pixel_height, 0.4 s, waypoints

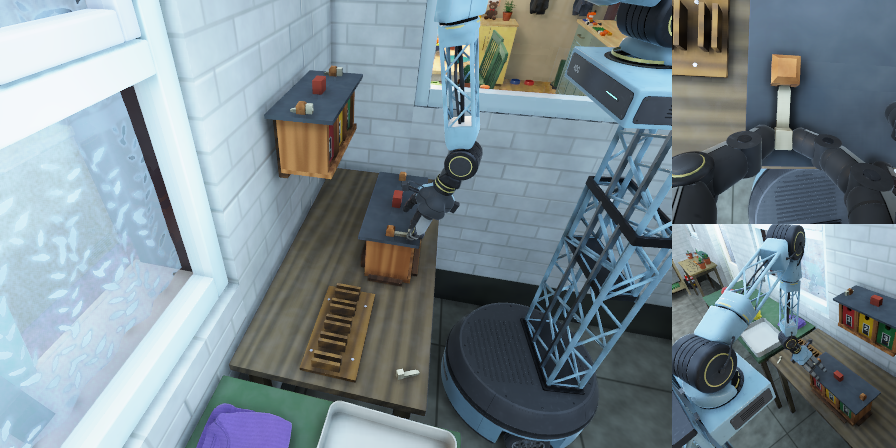R 226 715 898, -32 94 15, 25 -7 96, 9, tips 0 -18 175, 30 94 177, 0 14 178, -30 94 176. Base. Camera 923, 0 61 79, 100 0 0

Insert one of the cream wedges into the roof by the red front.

R410230207500500500504t500497500i500500500m500502499r500499501 B500500500
